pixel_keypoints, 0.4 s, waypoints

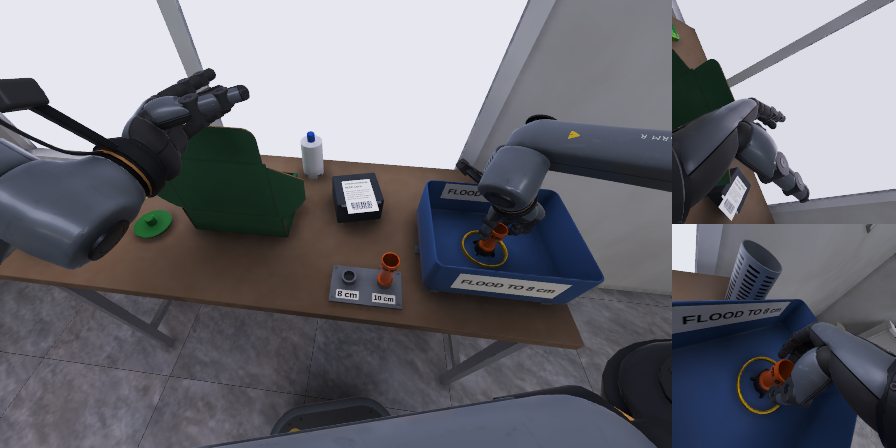R 350 14 585, 0 63 78, 92 -30 24, 47, tips 17 15 123, 26 78 125, 6 78 125, -13 40 67. L -146 -173 347, 77 -57 28, 57 45 -69, 96, tips 17 13 122, 29 -106 123, 6 -107 125, -18 -107 121. Base. Camera 569, 0 -62 -78

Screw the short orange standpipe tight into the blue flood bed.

R689448497656527475662492517t500500500i500501500m500500500r500500500 L296364499 B500500500
